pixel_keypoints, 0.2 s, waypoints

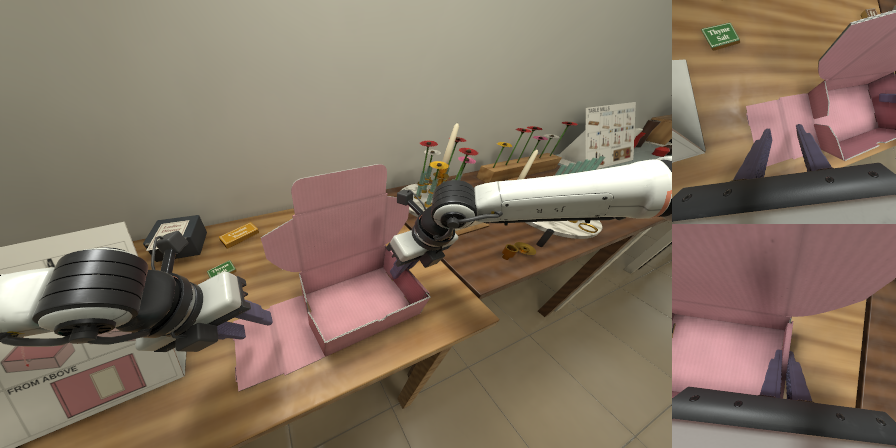R 157 120 564, -12 58 81, 92 -24 31, 8. L -156 189 419, 23 50 84, 89 -45 2, 45. Camera 488, 0 -79 -62

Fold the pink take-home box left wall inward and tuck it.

R579535505557573505564569501 L360635475402656479382668462
